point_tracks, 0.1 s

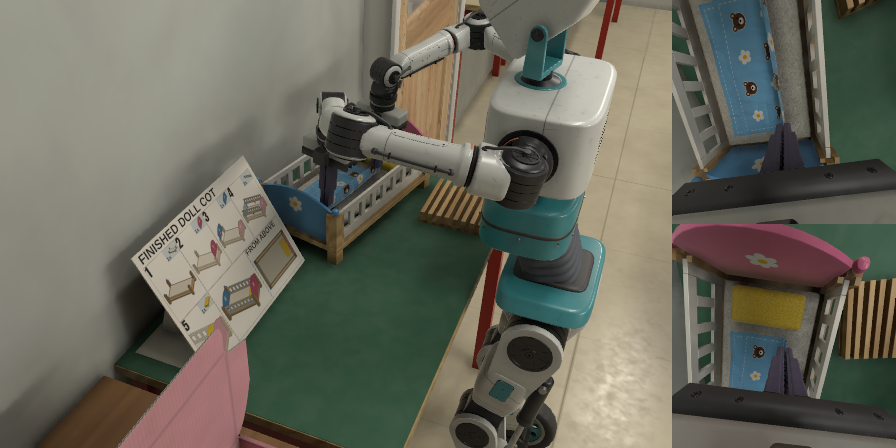R 108 -165 1926, -5 79 61, 81 39 -44, 2. L -22 -60 1779, -6 79 61, 81 39 -44, 2. Base. Camera 1103, 0 -82 -58
0: (379.7, 121.1, 1.853)
1: (372.1, 159.2, 1.931)
2: (379.2, 162.2, 1.922)
10: (328.3, 157.1, 1.706)
11: (329.5, 200.2, 1.774)
12: (322.2, 196.7, 1.784)
base: (0.000, 0.000, 0.000)

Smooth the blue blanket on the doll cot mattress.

0: (385.1, 127.6, 1.854)
1: (376.0, 164.8, 1.934)
2: (383.4, 168.2, 1.924)
10: (334.3, 164.2, 1.706)
11: (334.0, 206.7, 1.776)
12: (326.3, 202.7, 1.786)
